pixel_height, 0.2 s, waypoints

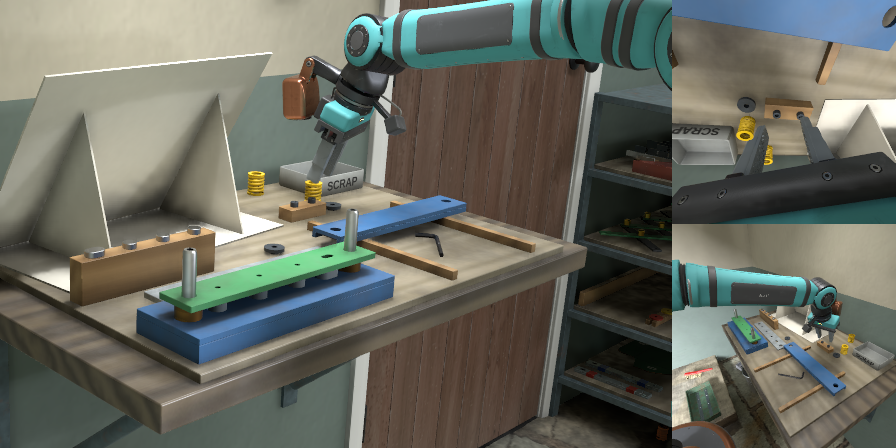R 5 402 1601, -33 93 14, -37 1 -93, 43. Base. Camera 493, 2 29 96, 100 -7 0

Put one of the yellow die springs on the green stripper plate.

R298164085503519506500 B499501500
